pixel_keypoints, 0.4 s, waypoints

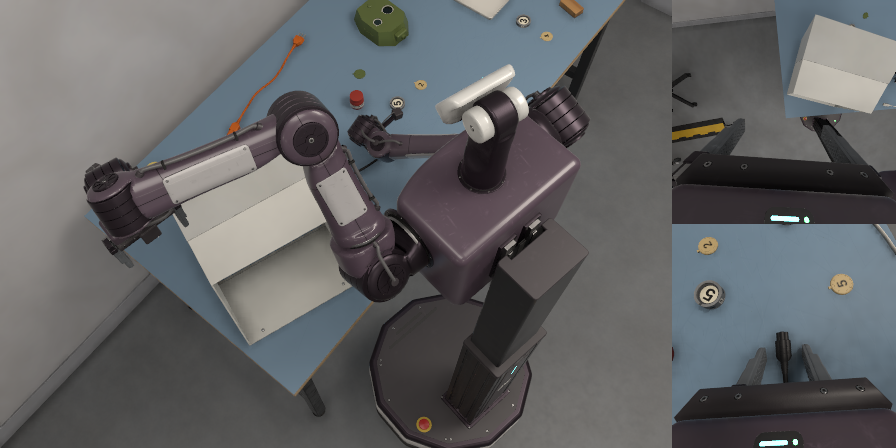R 164 -221 1957, 45 10 89, 60 70 -38, 50. L -325 29 1235, 8 43 90, 77 -60 22, 110. Base. Camera 1700, -7 -42 -90

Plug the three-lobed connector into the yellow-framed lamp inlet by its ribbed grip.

R540370500554378497560388504 L297479500349490500290556500 B500500500
